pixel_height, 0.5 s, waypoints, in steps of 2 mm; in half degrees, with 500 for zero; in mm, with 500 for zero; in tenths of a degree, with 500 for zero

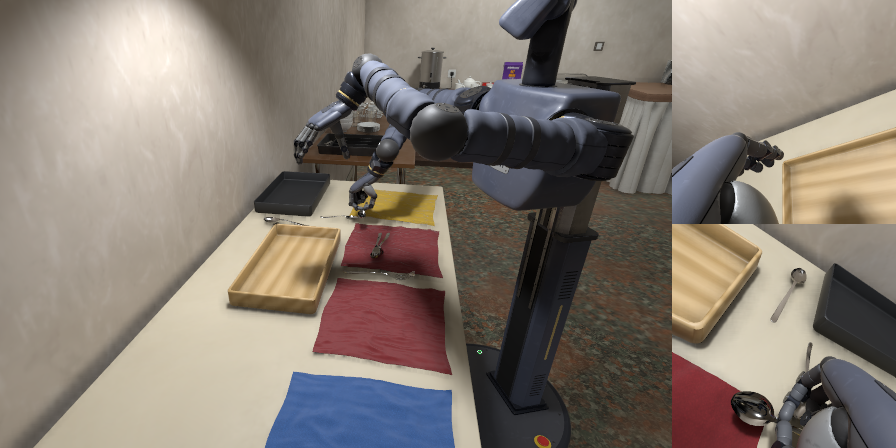R 91 556 1230, 15 98 -14, -93 19 30, 0, tips 17 38 106, 20 51 107, 6 45 64, -10 42 58, -22 41 53. L -33 278 947, 0 100 0, 98 0 18, 96, tips 15 12 123, 21 -106 124, 4 -106 125, -13 -107 122, -28 -104 102. Base. Camera 1409, 0 44 90, 100 1 0

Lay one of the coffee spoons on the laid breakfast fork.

R373229426495501495500t501503498i500498499m500500500r500500500l500500500 L322155565
